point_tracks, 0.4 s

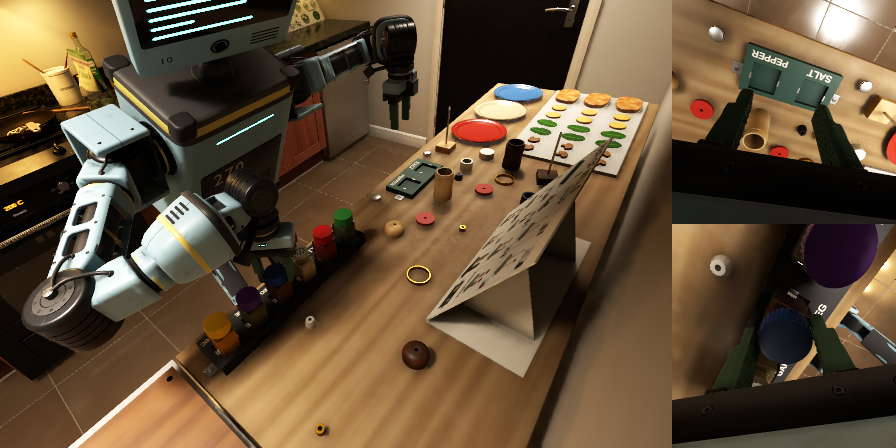R -124 105 749, 10 77 63, -100 8 6, 49. L 180 -291 1009, 11 77 63, 55 -58 60, 58. Base. Camera 1479, -10 -76 -64
0: (262.2, 230.0, 0.673)
1: (291.6, 272.5, 0.747)
2: (258.8, 274.8, 0.751)
10: (399.1, 75.3, 0.933)
11: (405.3, 113.8, 1.032)
12: (392.9, 125.0, 0.986)
base: (0.000, 0.000, 0.000)

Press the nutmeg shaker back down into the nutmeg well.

0: (263.6, 234.2, 0.680)
1: (292.6, 275.9, 0.754)
2: (260.2, 278.2, 0.758)
10: (399.1, 75.2, 0.933)
11: (405.3, 113.7, 1.033)
12: (392.9, 124.9, 0.986)
